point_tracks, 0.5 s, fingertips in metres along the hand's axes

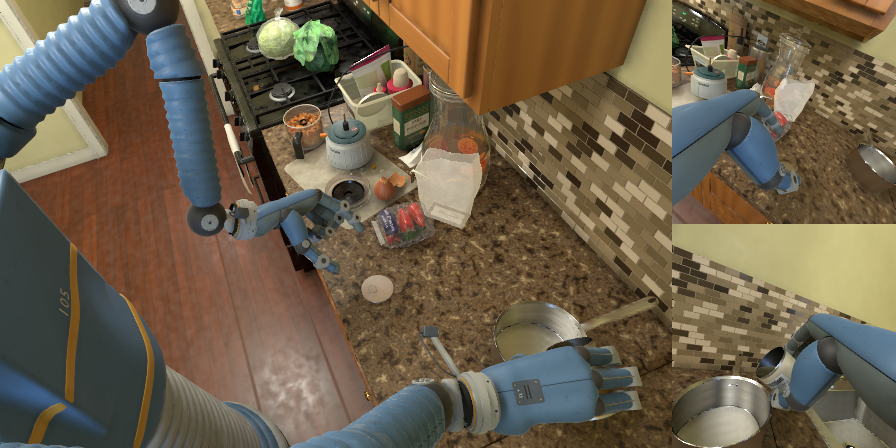R 428 259 818, 70 20 68, 70 -36 -62, 72, tips 27 24 198, 37 121 200, 7 122 199, -22 120 193. L 19 47 1081, 77 62 15, -46 71 -53, 66, tips 26 -12 198, 27 -138 200, 11 -70 120, -18 -64 106. Camera 1914, -13 -65 -75
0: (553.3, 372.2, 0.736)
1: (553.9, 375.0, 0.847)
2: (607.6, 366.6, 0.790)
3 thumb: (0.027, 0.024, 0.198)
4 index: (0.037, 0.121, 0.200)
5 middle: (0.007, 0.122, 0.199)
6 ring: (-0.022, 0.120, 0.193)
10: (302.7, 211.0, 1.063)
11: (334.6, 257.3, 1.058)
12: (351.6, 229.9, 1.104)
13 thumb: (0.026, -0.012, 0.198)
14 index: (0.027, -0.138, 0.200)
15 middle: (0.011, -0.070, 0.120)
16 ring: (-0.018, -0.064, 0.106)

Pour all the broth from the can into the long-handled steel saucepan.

0: (539.7, 352.9, 0.760)
1: (556.7, 374.4, 0.845)
2: (596.7, 358.2, 0.803)
3 thumb: (0.030, 0.065, 0.190)
4 index: (0.037, 0.095, 0.195)
5 middle: (0.007, 0.113, 0.197)
6 ring: (-0.021, 0.116, 0.193)
10: (302.7, 211.0, 1.063)
11: (334.6, 257.4, 1.058)
12: (351.6, 229.9, 1.104)
16 ring: (-0.019, -0.065, 0.106)
